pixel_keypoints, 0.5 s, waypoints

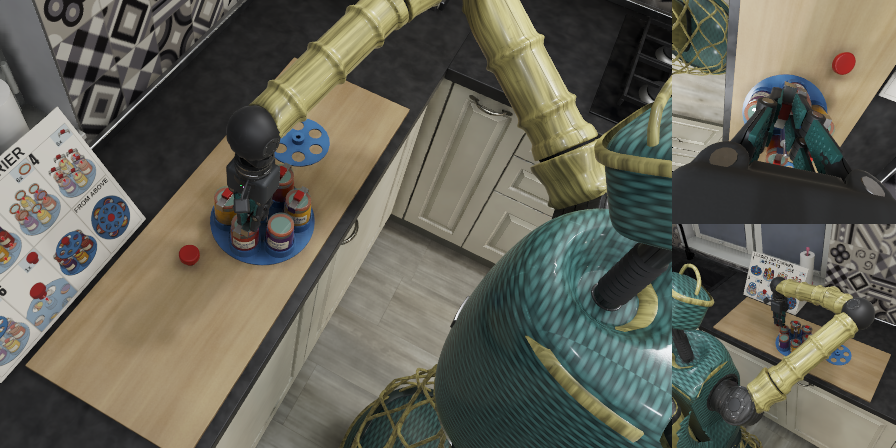R -159 -19 1135, -12 54 83, -87 -45 17, 15. Base. Camera 2036, 11 -54 -83

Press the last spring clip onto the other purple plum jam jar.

R447421534449480533441474530
